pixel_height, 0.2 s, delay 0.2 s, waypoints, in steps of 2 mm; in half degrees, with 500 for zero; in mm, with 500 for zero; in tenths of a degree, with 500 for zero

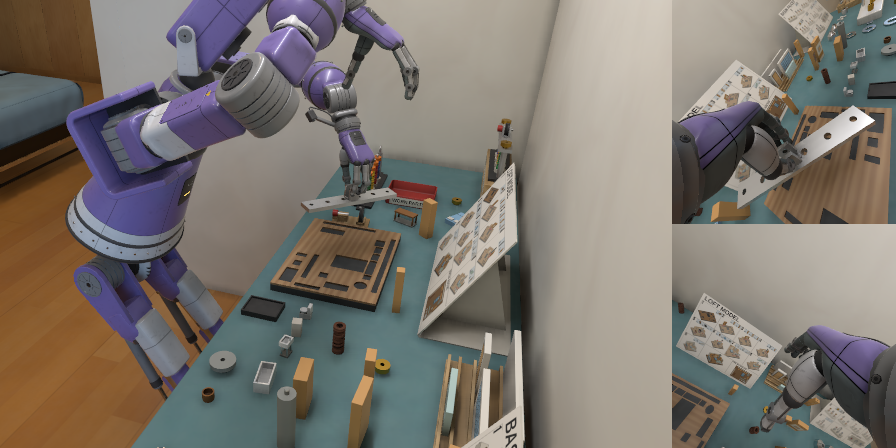R 90 248 998, 0 100 0, 96 0 -27, 96, tips 15 -12 123, 21 106 124, 4 106 125, -13 107 122. L 70 559 1237, -1 100 -1, -53 0 85, 19, tips 15 -30 124, 24 -64 125, 6 -64 125, -10 -44 55. Base. Camera 1552, 3 47 88, 100 -6 0

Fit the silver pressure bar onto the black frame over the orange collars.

R377086652500500500500 L361169496501475500485t504476491i498512496m500511495r500500500 B500501500
